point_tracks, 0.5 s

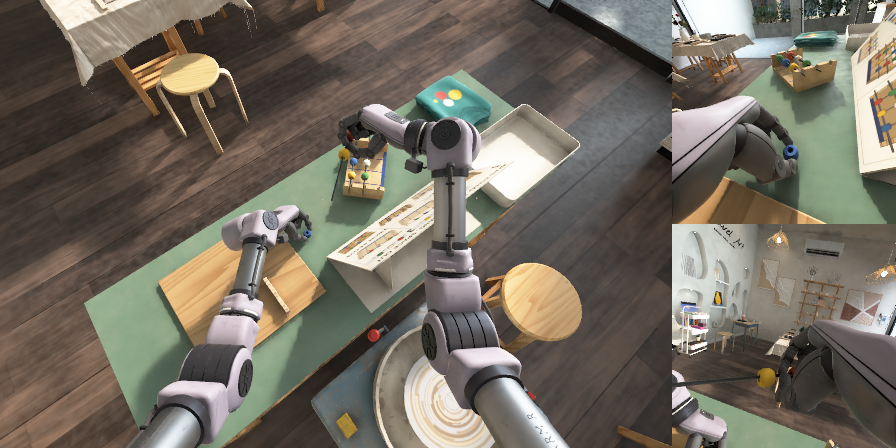R 18 -164 669, -66 28 70, -52 -84 -16, 0, tips 15 38 108, 21 50 110, 5 44 70, -11 40 61, -27 39 55. L -88 23 921, 45 48 75, -25 88 -42, 9, tips 15 -28 124, 22 -61 126, 5 -43 74, -11 -40 66, -27 -38 59. Base. Head 0 65. Camera 857, 0 -43 -90
0: (388.7, 114.0, 0.585)
1: (346.2, 148.1, 0.670)
2: (341.2, 139.6, 0.667)
3: (0.015, 0.038, 0.108)
4: (0.021, 0.050, 0.110)
5: (0.005, 0.044, 0.070)
6: (-0.011, 0.040, 0.061)
7: (-0.027, 0.039, 0.055)
10: (279.7, 209.3, 0.831)
11: (302.7, 235.5, 0.915)
12: (305.5, 226.6, 0.927)
13: (0.015, -0.028, 0.124)
14: (0.022, -0.061, 0.126)
15: (0.005, -0.043, 0.074)
16: (-0.011, -0.040, 0.066)
17: (-0.027, -0.038, 0.059)
base: (0.000, 0.000, 0.000)
head: (0.000, 1.128)

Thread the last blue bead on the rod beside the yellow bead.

0: (388.7, 113.7, 0.585)
1: (346.3, 147.9, 0.670)
2: (341.3, 139.4, 0.667)
3: (0.016, 0.042, 0.106)
4: (0.021, 0.046, 0.107)
5: (0.005, 0.044, 0.069)
10: (279.7, 209.2, 0.830)
11: (303.1, 234.1, 0.916)
12: (305.1, 227.8, 0.925)
13: (0.016, -0.039, 0.121)
14: (0.021, -0.048, 0.121)
15: (0.005, -0.043, 0.070)
16: (-0.011, -0.040, 0.062)
17: (-0.027, -0.038, 0.056)
